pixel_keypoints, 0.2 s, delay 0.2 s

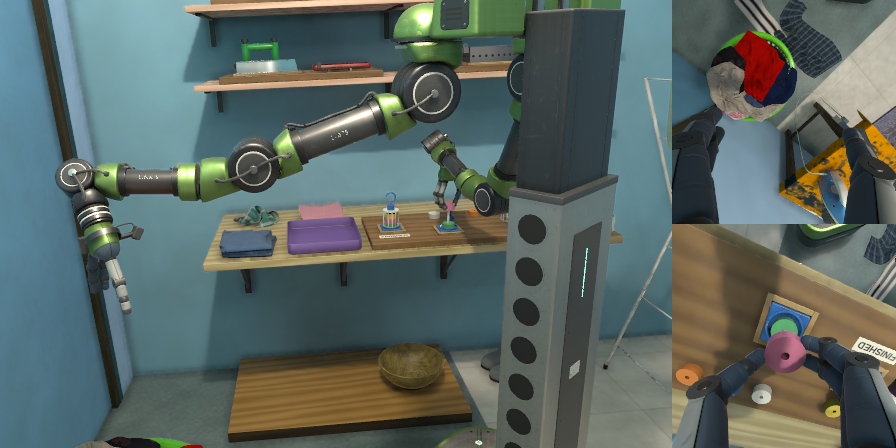R 405 -74 1974, 3 95 31, -86 19 -48, 35, tips 0 -26 145, 12 26 147, -12 26 147. L -451 144 1108, 4 95 30, 66 20 -73, 126, tips 0 75 145, 12 -74 147, -12 -74 147. Base. Camera 676, -4 -95 -30

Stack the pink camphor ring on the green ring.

R612436506615483504606486508t500511497i500491498m500491498 L267521500290622500264589500 B500500500
